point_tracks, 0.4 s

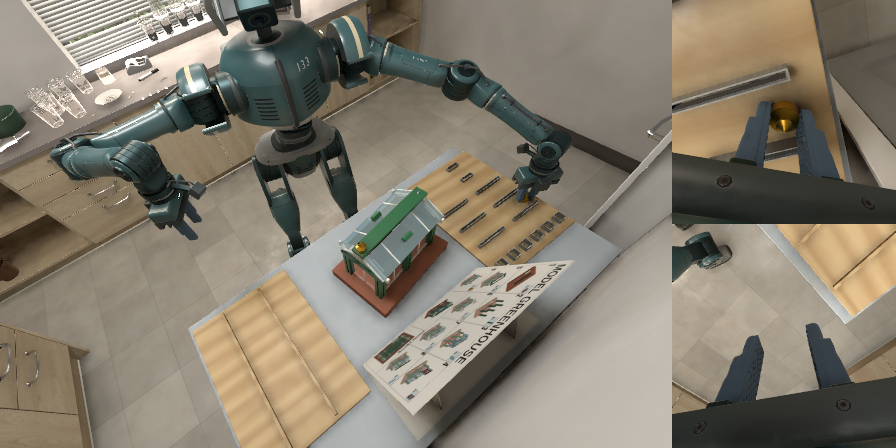R -336 7 729, 13 57 81, 9 80 -59, 40. L 596 -85 971, 13 57 81, 99 -14 -6, 24. Base. Camera 1641, -13 -57 -81
0: (163.1, 192.6, 0.632)
1: (194.9, 215.8, 0.746)
2: (190.2, 236.4, 0.711)
10: (539.6, 168.8, 0.874)
11: (531.4, 195.0, 0.970)
12: (517.0, 197.1, 0.972)
base: (0.000, 0.000, 0.000)

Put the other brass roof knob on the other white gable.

0: (163.1, 192.5, 0.632)
1: (194.9, 215.7, 0.746)
2: (190.3, 236.4, 0.711)
10: (536.0, 159.6, 0.833)
11: (523.5, 188.1, 0.930)
12: (517.2, 189.9, 0.930)
